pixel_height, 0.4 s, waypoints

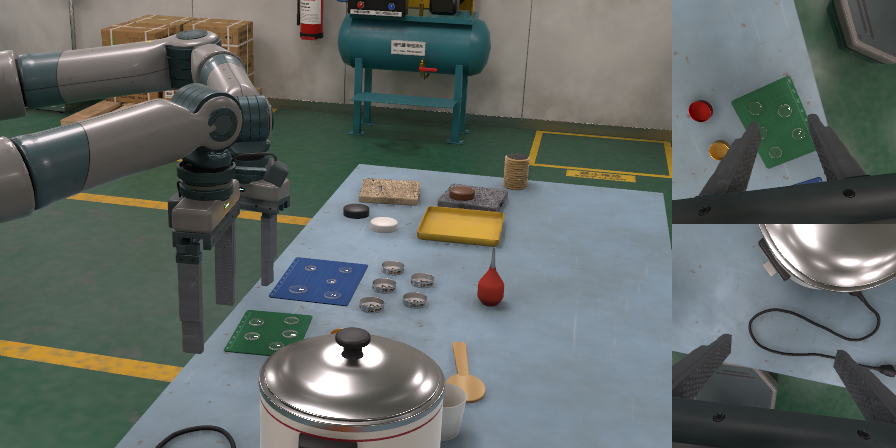R -148 542 1120, 0 100 0, -17 0 -99, 128. L -131 633 1479, 0 100 0, -91 0 42, 60. Camera 757, 1 35 94, 100 -2 0

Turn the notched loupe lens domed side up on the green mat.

done
